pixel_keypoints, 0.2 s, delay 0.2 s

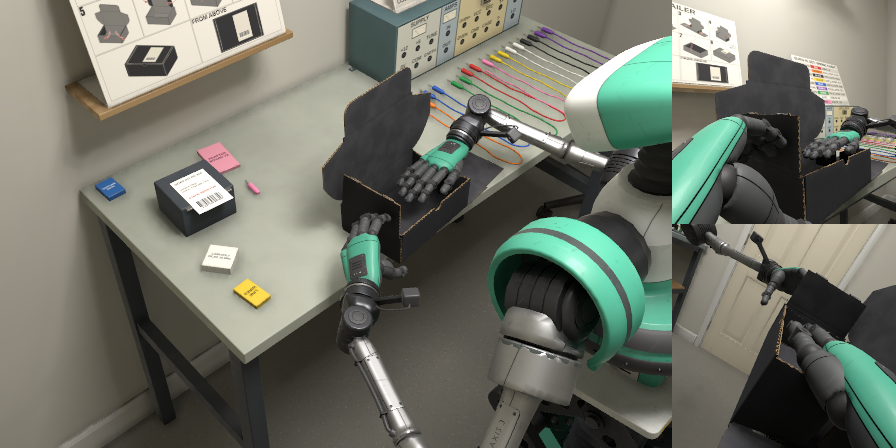R 209 -38 1511, -19 95 25, -61 9 -79, 28, tips 50 105 74, 27 143 97, 5 154 102, -17 145 98, -40 123 85. L 101 38 1317, 50 -13 86, 35 93 -6, 81, tips 15 1 124, 22 -95 125, 4 -94 125, -13 -95 122, -27 -96 107. Base. Camera 1862, 0 -73 -68

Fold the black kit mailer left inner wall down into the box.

R614392506607476505593478502t502499500i500500500m500500500l500500500 L522528507555547509551496506t501467498i498520501m500510500r500506500l500504502 B500500500
